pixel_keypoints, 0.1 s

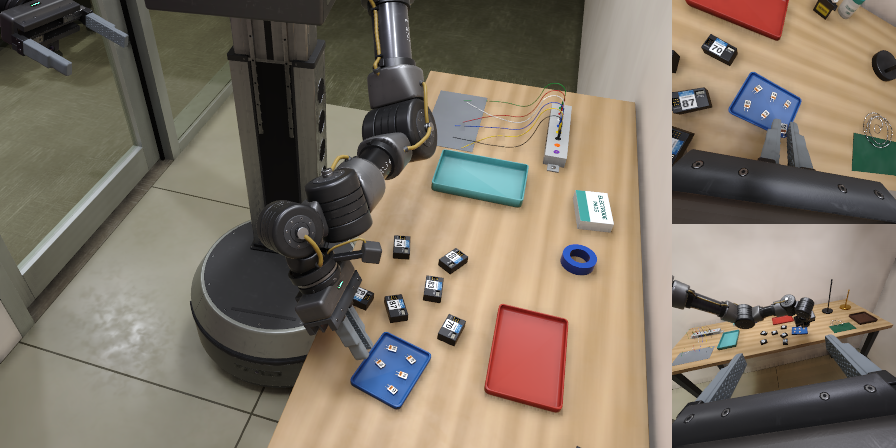R -363 -258 916, 86 50 -12, -42 55 -72, 110. L 36 176 881, 47 82 33, -33 51 -79, 10. Camera 803, -1 -73 -69

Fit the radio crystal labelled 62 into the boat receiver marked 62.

R194187500 L490562517516679506523664503
